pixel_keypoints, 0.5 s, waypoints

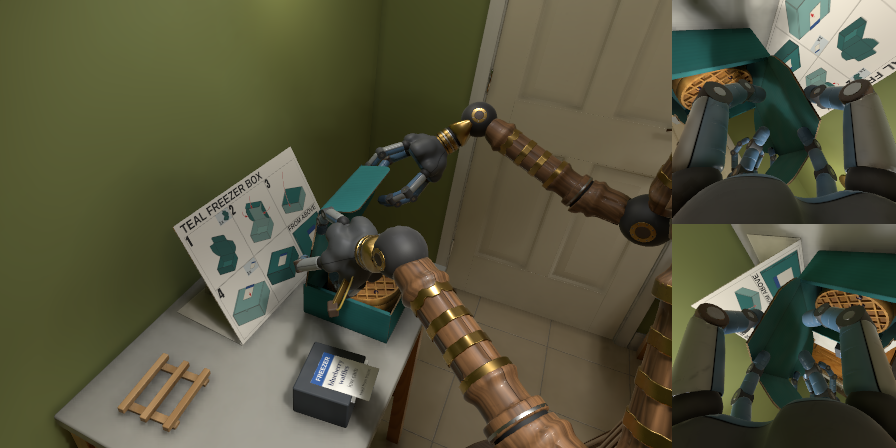R 107 -89 1198, -81 55 19, 20 57 -80, 78, tips 0 -50 179, 48 0 178, 0 47 179, -47 1 179. L -15 58 987, -39 5 92, -88 27 -39, 78, tips 0 50 179, 48 0 179, 0 -48 179, -47 -1 179. Base. Camera 1671, 4 -81 -59

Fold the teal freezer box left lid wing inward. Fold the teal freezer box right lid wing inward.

R588415483543438491547465493t500505499i500500500m499501500r498497501 L532541516481556504516529510t500494499i501500500m500500500r498503500 B500500500
